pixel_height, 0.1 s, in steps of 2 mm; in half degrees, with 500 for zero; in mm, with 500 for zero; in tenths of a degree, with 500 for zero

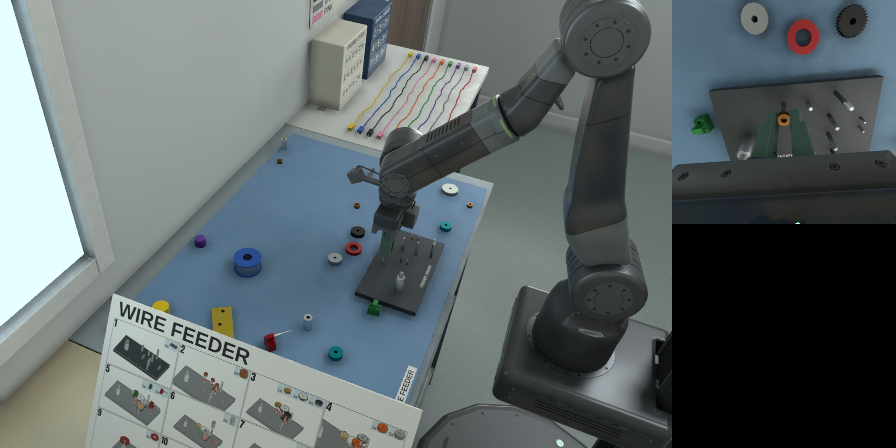R 156 767 851, -1 100 0, 39 0 92, 12. Base. Camera 1688, 4 64 77, 100 -7 0

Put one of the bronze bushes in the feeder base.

R386249458499500501494 B500500500
